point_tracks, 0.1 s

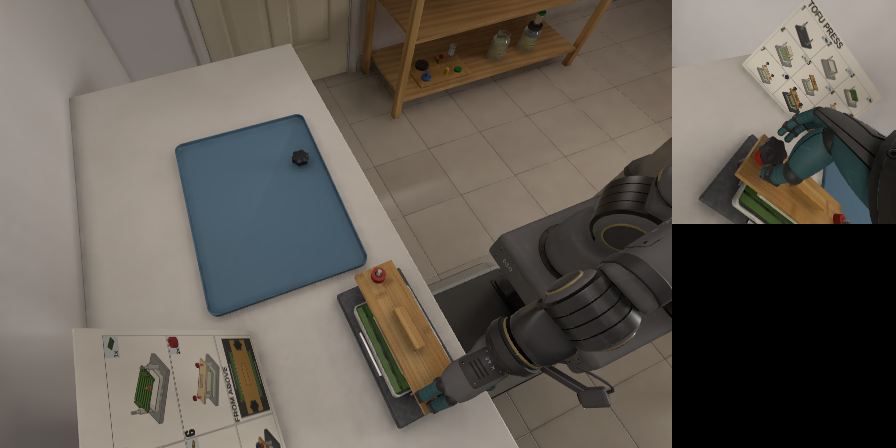R 155 224 493, -1 50 87, -92 34 -21, 48, tips 13 9 104, 21 69 105, 5 70 105. Base. Camera 674, 1 -49 -87
0: (480.3, 376.1, 0.389)
1: (469.4, 377.1, 0.500)
2: (427.0, 398.4, 0.486)
3: (0.013, 0.009, 0.104)
4: (0.021, 0.069, 0.105)
5: (0.005, 0.070, 0.105)
base: (0.000, 0.000, 0.000)

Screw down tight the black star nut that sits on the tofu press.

0: (477.8, 377.1, 0.392)
1: (460.2, 367.3, 0.509)
2: (433.5, 408.3, 0.484)
4: (0.021, 0.070, 0.105)
